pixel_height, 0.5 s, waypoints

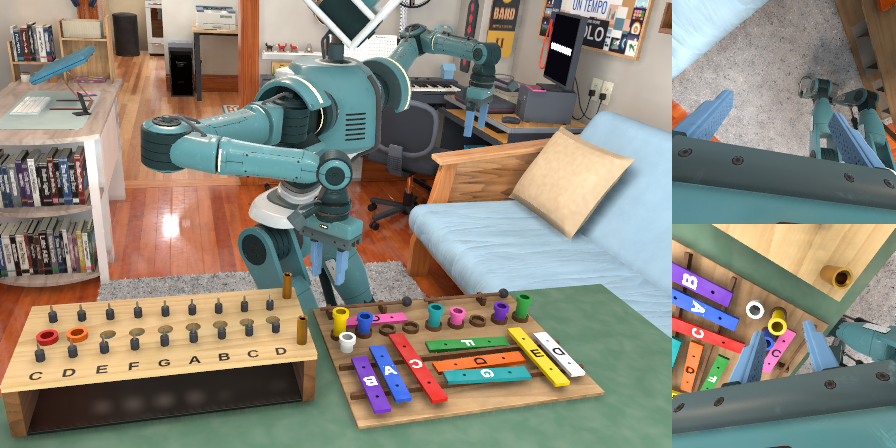R 18 542 975, 0 100 -1, -83 0 56, 43. L 428 410 1644, 0 100 0, -51 0 -86, 110. Base. Camera 704, 3 41 91, 100 -6 0

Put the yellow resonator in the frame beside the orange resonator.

R341297102500500499500 L474127294 B500500500
